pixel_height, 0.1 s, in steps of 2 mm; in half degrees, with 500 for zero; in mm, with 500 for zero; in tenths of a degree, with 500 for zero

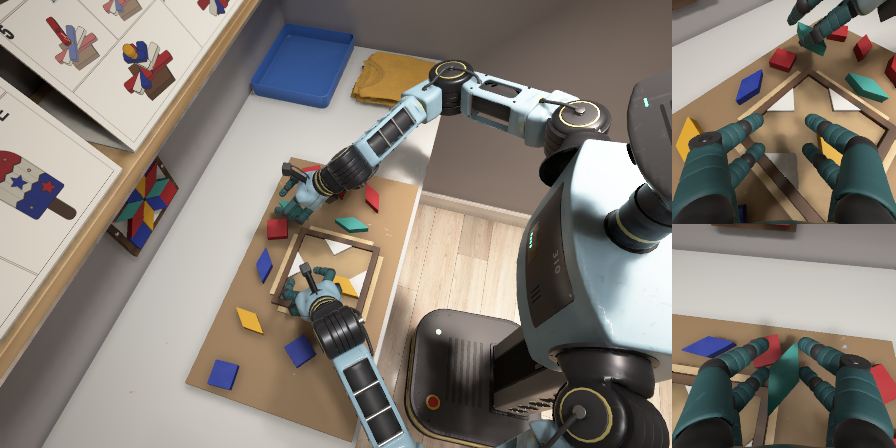R -144 791 512, -66 74 11, 16 0 99, 29, tips 19 -23 131, 19 23 131, -19 24 131, -19 -24 131. L -91 798 315, -31 70 64, 90 -1 44, 42, tips 19 29 131, 19 -29 131, -19 -29 131, -19 29 131. Base. Camera 1743, -3 87 50, 100 4 0

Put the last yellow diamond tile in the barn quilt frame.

R291218477500465500501t500500500i500500500m500497499r500504499 L275295473502500501501i500499500m500500500r500500499
